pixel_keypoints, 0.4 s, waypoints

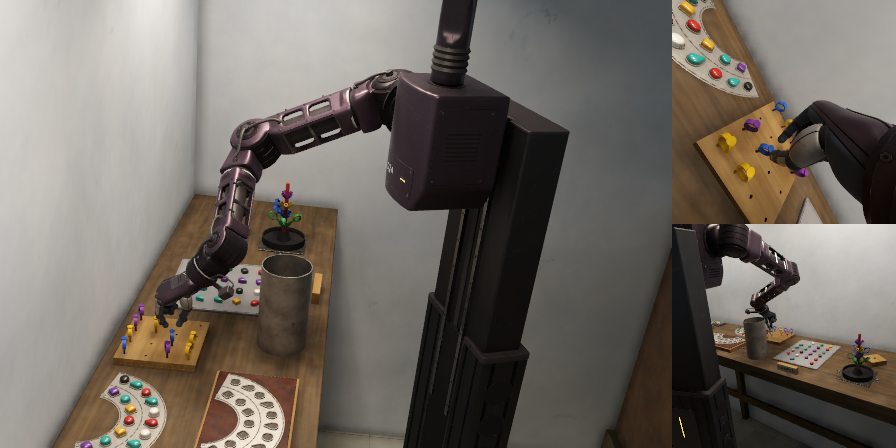R -324 195 1494, -16 80 58, -96 2 -29, 5, tips 13 27 105, 13 52 105, 6 36 62, -8 34 55, -18 33 50. Base. Camera 1740, 10 -91 -41

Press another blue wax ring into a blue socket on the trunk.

R340576501345644502329645501t500500500i500501500m499500500r500500500l500500500 B501500500
